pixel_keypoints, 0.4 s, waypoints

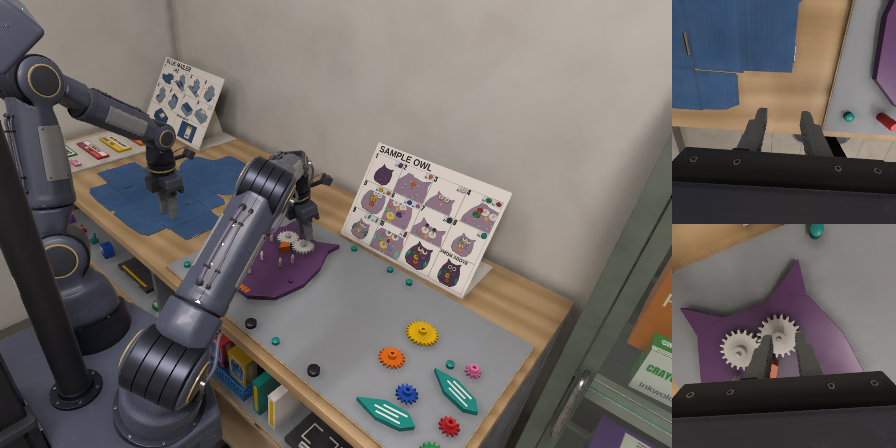R -84 25 1264, 11 76 64, 55 48 -68, 26. L -461 -36 1257, -7 84 54, 74 41 -54, 38. Base. Camera 799, 7 -83 -55

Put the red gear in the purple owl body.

R495502395493548404504566396 L327421500340486498327472501 B500500500
